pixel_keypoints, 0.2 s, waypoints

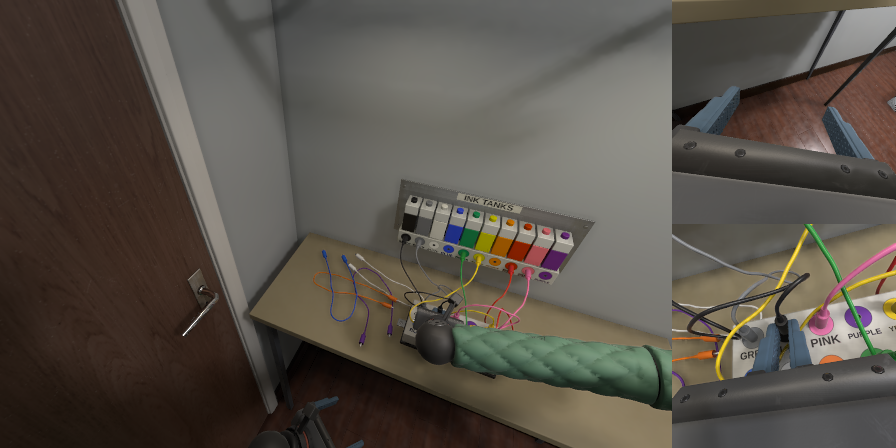R 280 244 871, 33 -2 94, 92 25 -31, 12. L 21 476 767, 74 9 67, 52 55 -65, 100. Base. Camera 1673, 0 -76 -65

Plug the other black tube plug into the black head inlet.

R600655506597634503604637508 L468821500 B500500500
